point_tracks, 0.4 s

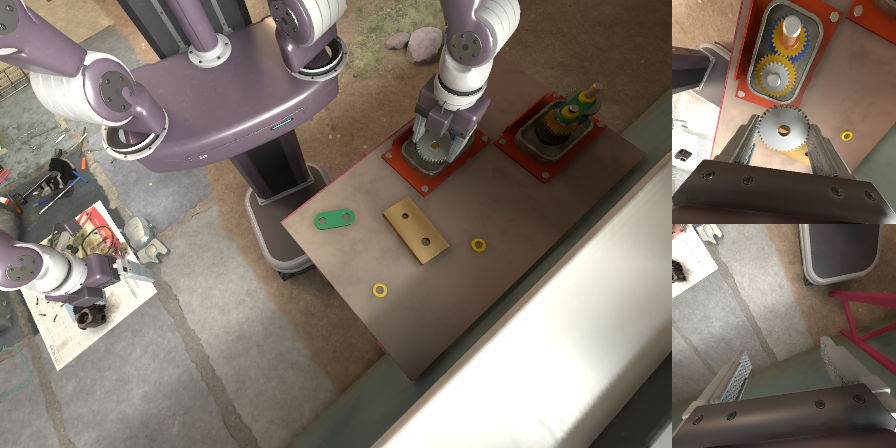R -436 127 622, 8 33 94, 91 -42 7, 94. L 187 -151 563, 8 35 93, 77 57 -28, 63. Base. Camera 1453, -8 -33 -94
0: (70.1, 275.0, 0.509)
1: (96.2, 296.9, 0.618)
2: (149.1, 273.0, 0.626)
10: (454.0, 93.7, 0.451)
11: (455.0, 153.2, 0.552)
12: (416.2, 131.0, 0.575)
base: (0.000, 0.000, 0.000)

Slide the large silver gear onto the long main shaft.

0: (70.1, 274.6, 0.509)
1: (96.1, 296.7, 0.618)
2: (149.1, 272.8, 0.626)
10: (485.6, 36.3, 0.443)
11: (478.4, 105.7, 0.546)
12: (443.1, 87.3, 0.566)
